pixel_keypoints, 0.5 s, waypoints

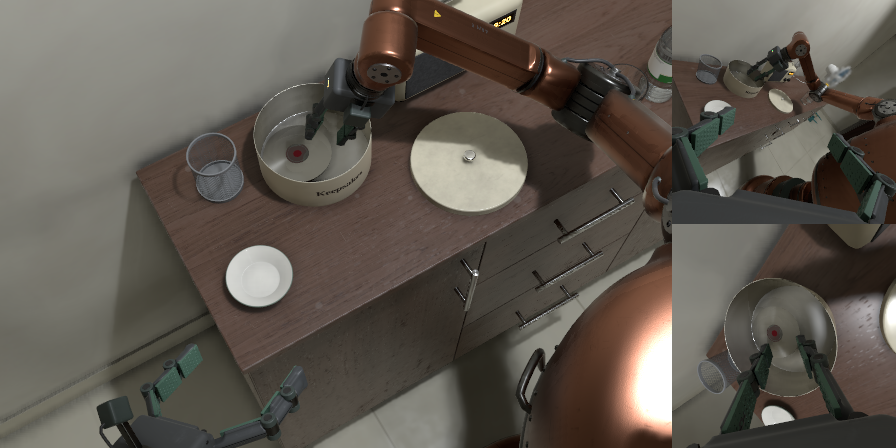R -13 -152 1371, -31 31 90, 95 15 28, 42. L -101 158 954, 47 -55 69, 85 9 -52, 138. Camera 1255, -4 -45 -89

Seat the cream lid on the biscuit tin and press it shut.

R577314471524353469557343477 L348818499468723499358687499
